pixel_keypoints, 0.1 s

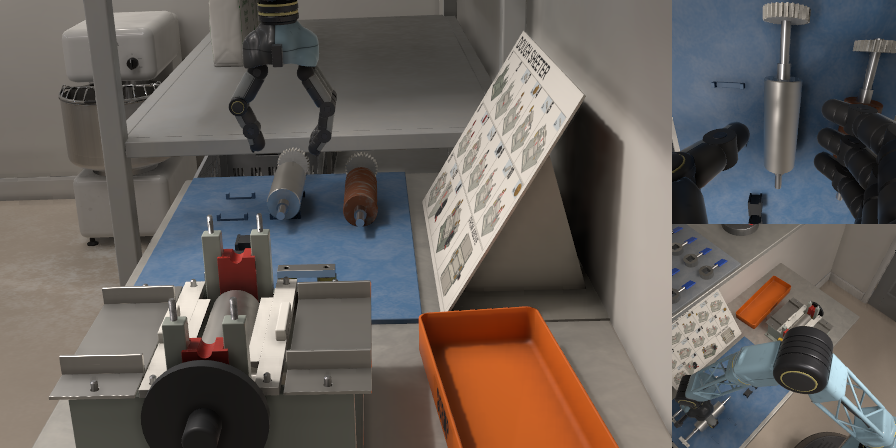R -75 -134 1487, 5 93 36, 100 -3 -5, 67, tips 0 -46 176, 30 44 178, 0 44 178, -30 44 178. Camera 503, -4 -94 -35

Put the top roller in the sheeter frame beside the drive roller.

R444256502419373502478370502t500500500i500501500m500500500r500500500
